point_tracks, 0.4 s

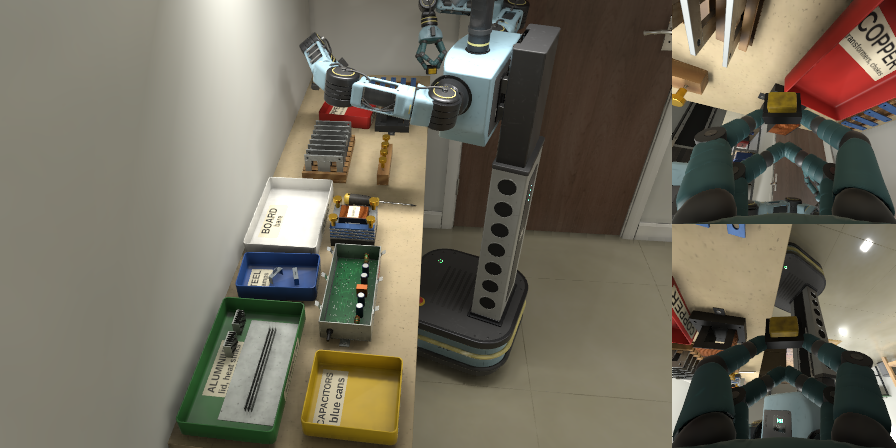R 350 -577 2118, 10 99 8, 99 -10 5, 30, tips 17 -23 130, 19 24 131, -19 5 124, -19 -4 124. L 56 -442 1968, 57 51 64, -32 -58 74, 30, tips 19 21 130, 19 -25 131, -19 -4 124, -19 5 125. Base. Camera 1069, -5 -77 -64
0: (428.9, 29.9, 2.108)
1: (424.9, 64.2, 2.117)
2: (438.5, 63.0, 2.119)
3: (0.017, -0.023, 0.130)
4: (0.019, 0.024, 0.131)
5: (-0.019, 0.005, 0.124)
6: (-0.019, -0.004, 0.124)
10: (330.9, 67.7, 1.891)
11: (349.0, 88.7, 1.987)
12: (354.1, 95.0, 1.950)
13: (0.019, 0.021, 0.130)
14: (0.019, -0.025, 0.131)
15: (-0.019, -0.004, 0.124)
16: (-0.019, 0.005, 0.125)
base: (0.000, 0.000, 0.000)

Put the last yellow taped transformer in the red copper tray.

0: (429.0, 29.8, 2.108)
1: (426.9, 64.0, 2.117)
2: (436.5, 63.2, 2.118)
3: (0.018, 0.020, 0.105)
4: (0.019, -0.032, 0.074)
5: (-0.019, -0.032, 0.088)
6: (-0.019, 0.032, 0.088)
10: (331.5, 68.0, 1.953)
11: (335.7, 85.5, 2.069)
12: (344.9, 86.9, 2.058)
13: (0.019, -0.020, 0.105)
14: (0.020, 0.032, 0.074)
15: (-0.019, 0.032, 0.087)
16: (-0.019, -0.032, 0.088)
